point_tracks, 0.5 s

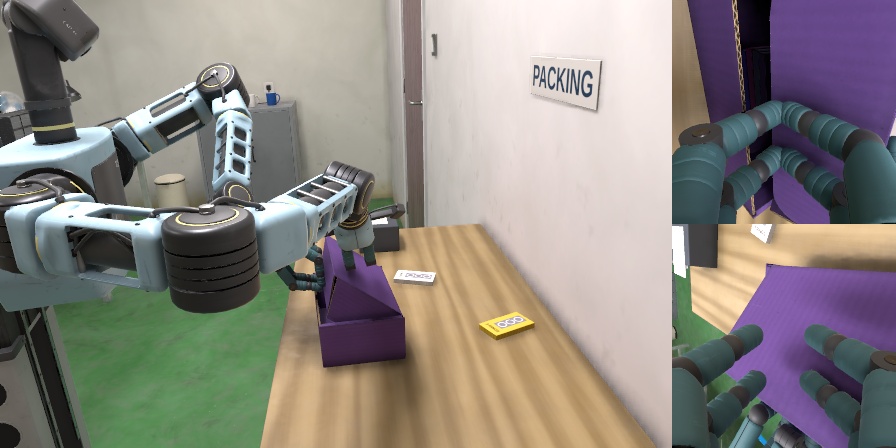R 37 48 979, 9 47 88, 21 85 -48, 26, tips 19 -21 131, 19 21 131, -19 19 130, -19 -21 131. L -34 106 1006, 72 64 29, 69 -70 -17, 0, tips 19 3 129, 19 -6 130, -19 -6 131, -19 3 129. Base. Camera 548, -7 -94 -33
0: (350.4, 218.2, 0.874)
1: (351.9, 238.0, 0.990)
2: (357.6, 259.7, 0.968)
3: (0.019, -0.021, 0.131)
4: (0.019, 0.021, 0.131)
5: (-0.019, 0.019, 0.130)
6: (-0.019, -0.021, 0.131)
10: (270.6, 238.9, 0.972)
11: (321.0, 274.5, 1.004)
12: (313.9, 281.6, 1.008)
13: (0.019, 0.003, 0.129)
14: (0.019, -0.006, 0.130)
15: (-0.019, -0.006, 0.131)
16: (-0.019, 0.003, 0.129)
base: (0.000, 0.000, 0.000)

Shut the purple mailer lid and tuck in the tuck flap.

0: (341.1, 239.4, 0.884)
1: (343.4, 256.3, 1.001)
2: (348.9, 278.5, 0.979)
4: (0.019, 0.022, 0.131)
5: (-0.019, 0.025, 0.132)
10: (249.5, 236.5, 0.988)
11: (297.3, 274.2, 1.022)
12: (289.9, 280.8, 1.025)
13: (0.019, -0.018, 0.116)
14: (0.019, 0.028, 0.105)
15: (-0.019, 0.031, 0.103)
16: (-0.019, -0.029, 0.105)
